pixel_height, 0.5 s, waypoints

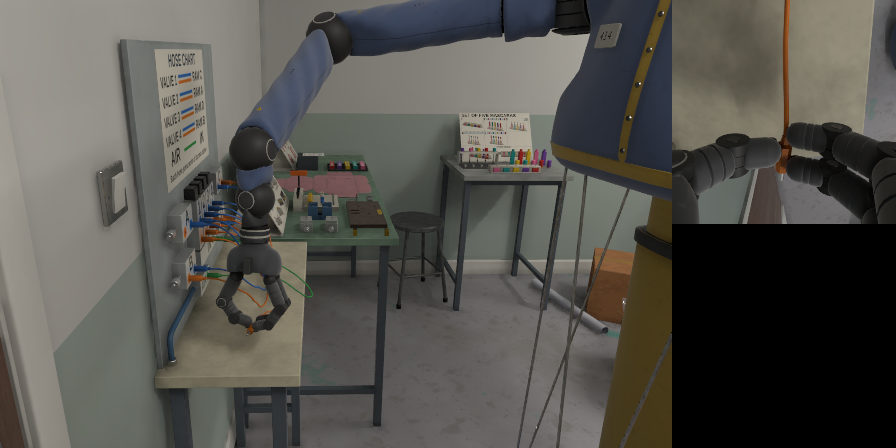R -164 538 937, -3 99 -16, 99 1 -15, 3, tips 0 -14 159, 15 11 160, -15 13 161. Base. Camera 606, 0 32 95, 100 -1 0

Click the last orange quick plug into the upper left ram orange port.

R244292134501544502497t500513492i500491495m500487493 B500500501
